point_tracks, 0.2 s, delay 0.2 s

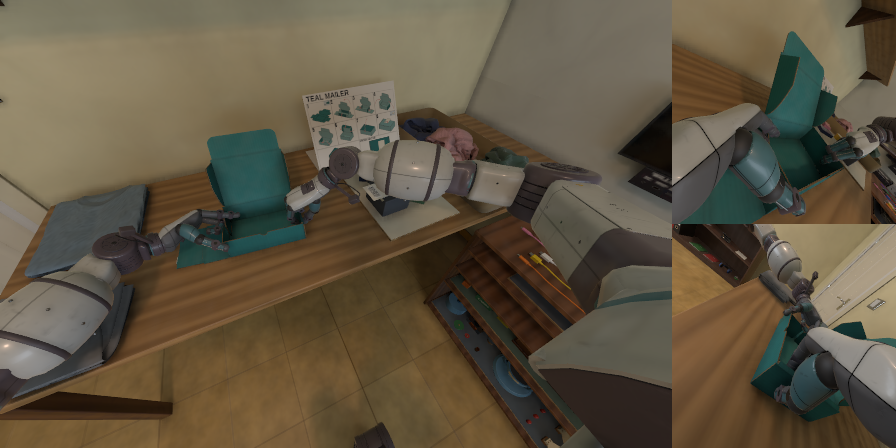R -117 -13 736, -19 55 82, -94 12 -31, 0, tips 22 44 152, 25 70 152, 9 58 79. L -327 20 683, 94 20 27, 5 72 -69, 76, tips 22 5 154, 21 -130 152, 8 -54 93. Base. Camera 592, 0 -66 -75
0: (302.2, 195.4, 0.639)
1: (302.5, 218.6, 0.739)
2: (296.4, 219.3, 0.733)
3: (0.022, 0.044, 0.152)
4: (0.025, 0.070, 0.152)
5: (0.009, 0.058, 0.079)
10: (183.4, 221.7, 0.650)
11: (223.0, 242.0, 0.650)
12: (232.0, 218.4, 0.716)
13: (0.022, 0.005, 0.154)
14: (0.021, -0.130, 0.152)
15: (0.008, -0.054, 0.093)
base: (0.000, 0.000, 0.000)

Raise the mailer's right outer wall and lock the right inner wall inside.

0: (304.6, 195.0, 0.644)
1: (302.6, 218.5, 0.743)
2: (296.6, 218.9, 0.736)
3: (0.026, 0.074, 0.140)
4: (0.027, 0.054, 0.146)
5: (0.009, 0.056, 0.079)
10: (185.9, 225.7, 0.665)
11: (225.0, 242.6, 0.664)
12: (232.8, 223.9, 0.723)
13: (0.023, -0.003, 0.156)
14: (0.010, -0.131, 0.148)
15: (0.008, -0.056, 0.093)
